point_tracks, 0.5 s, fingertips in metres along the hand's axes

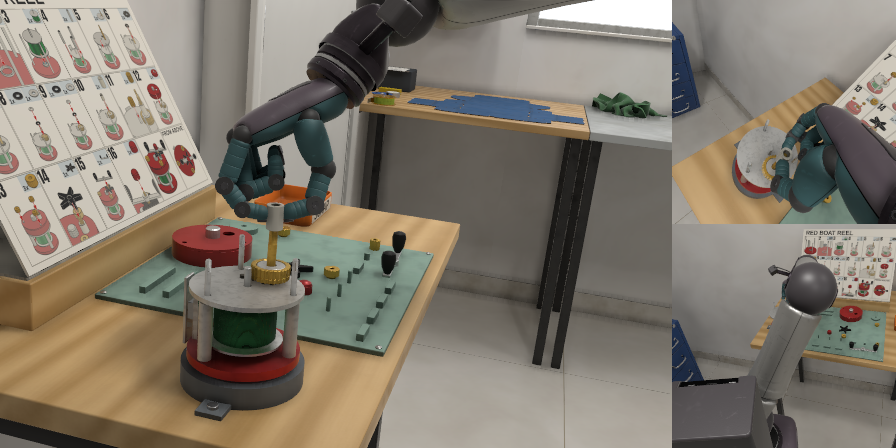R -55 2 675, -2 100 0, -98 -2 -21, 3, tips 17 33 107, 18 58 108, 6 45 63, -10 43 56, -22 42 51. Base. Camera 339, 8 -95 -29
0: (274.6, 87.2, 0.675)
1: (284.9, 225.1, 0.677)
2: (258.5, 224.6, 0.672)
3 thumb: (0.017, 0.033, 0.107)
4 index: (0.018, 0.058, 0.108)
5 middle: (0.006, 0.045, 0.063)
6 ring: (-0.010, 0.043, 0.056)
7 little: (-0.022, 0.042, 0.051)
base: (0.000, 0.000, 0.000)

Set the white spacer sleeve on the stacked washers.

0: (274.7, 86.9, 0.673)
1: (283.3, 225.3, 0.675)
2: (260.4, 224.8, 0.670)
3 thumb: (0.017, 0.037, 0.105)
4 index: (0.019, 0.052, 0.105)
6 ring: (-0.010, 0.044, 0.055)
